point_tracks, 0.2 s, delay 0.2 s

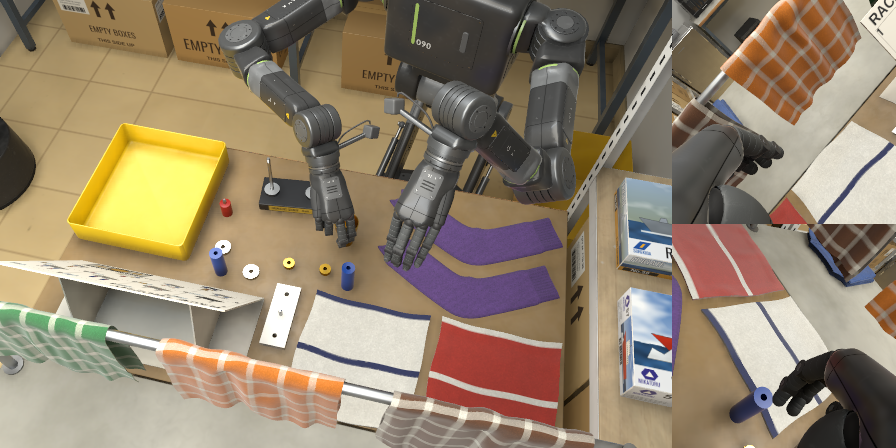R 8 5 1211, -1 53 85, 28 81 -51, 44, tips 15 17 125, 24 76 125, 6 77 125, -10 40 66, -21 39 60. L 118 11 982, -1 54 84, 50 -73 47, 96, tips 15 12 123, 21 -106 124, 4 -106 125, -13 -107 122, -28 -104 102. Base. Camera 1173, 1 -54 -84
0: (339.5, 191.4, 1.109)
1: (334.3, 212.9, 1.227)
2: (343.3, 238.7, 1.194)
3: (0.015, 0.017, 0.125)
4: (0.024, 0.076, 0.125)
5: (0.006, 0.077, 0.125)
6: (-0.010, 0.040, 0.066)
7: (-0.021, 0.039, 0.060)
10: (415.7, 186.2, 0.881)
11: (421.9, 204.2, 1.009)
12: (390.9, 256.0, 0.955)
13: (0.015, 0.012, 0.123)
14: (0.021, -0.106, 0.124)
15: (0.004, -0.106, 0.125)
16: (-0.013, -0.107, 0.122)
17: (-0.028, -0.104, 0.102)
base: (0.000, 0.000, 0.000)

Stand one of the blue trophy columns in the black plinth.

0: (348.2, 212.2, 1.095)
1: (341.1, 232.2, 1.213)
2: (351.9, 258.5, 1.180)
6: (-0.010, 0.040, 0.067)
7: (-0.021, 0.039, 0.059)
10: (415.6, 186.2, 0.881)
11: (421.9, 204.2, 1.009)
12: (390.9, 256.0, 0.955)
